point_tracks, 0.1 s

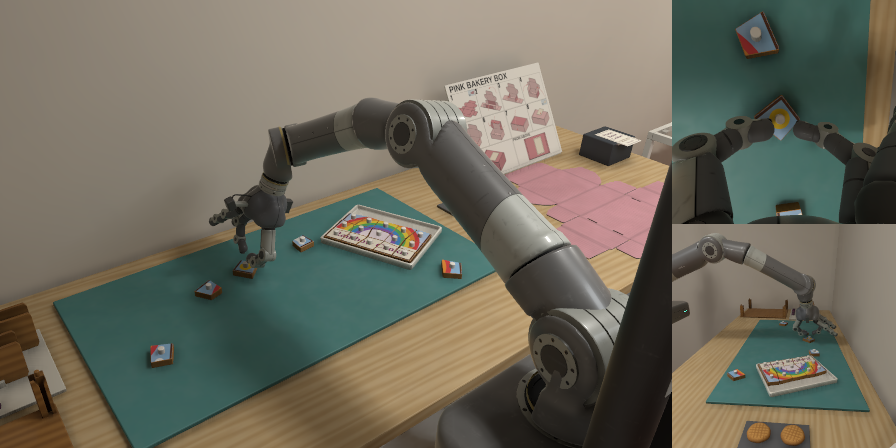R -203 72 1369, -37 84 41, -53 -55 65, 20, tips 0 -23 157, 30 125 157, 0 21 160, -30 125 157. Base. Camera 806, 0 -86 -51
0: (262.2, 210.0, 1.320)
1: (249.2, 260.1, 1.356)
2: (241.4, 249.7, 1.382)
3: (0.000, -0.023, 0.157)
4: (0.030, 0.125, 0.157)
5: (0.000, 0.021, 0.160)
6: (-0.030, 0.125, 0.157)
base: (0.000, 0.000, 0.000)

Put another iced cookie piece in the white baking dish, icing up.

0: (262.2, 210.8, 1.320)
1: (248.9, 260.7, 1.357)
2: (241.5, 250.7, 1.382)
3: (0.000, -0.021, 0.158)
4: (0.030, 0.124, 0.157)
5: (0.000, 0.018, 0.160)
6: (-0.030, 0.124, 0.157)
